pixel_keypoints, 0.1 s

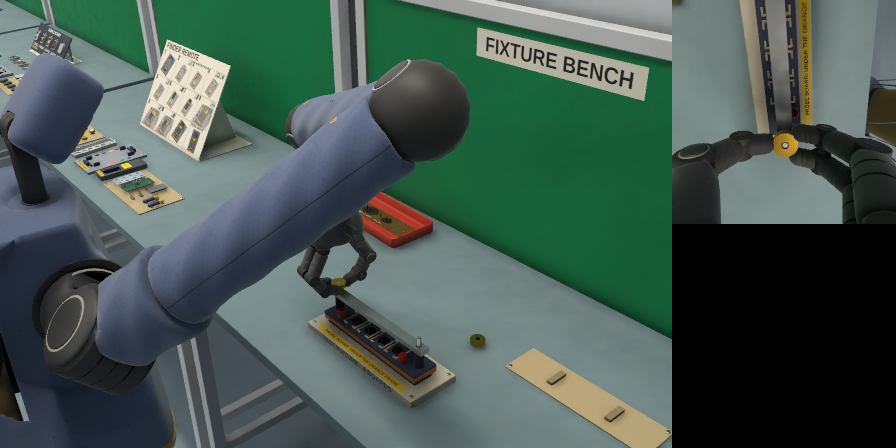R 6 124 1488, 5 87 49, -87 28 -41, 17, tips 0 -22 158, 15 18 160, -15 17 160. Base. Camera 927, -5 -87 -49

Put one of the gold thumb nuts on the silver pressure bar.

R499514500508592495497594504t500506498i500494497m500495498 B500500500
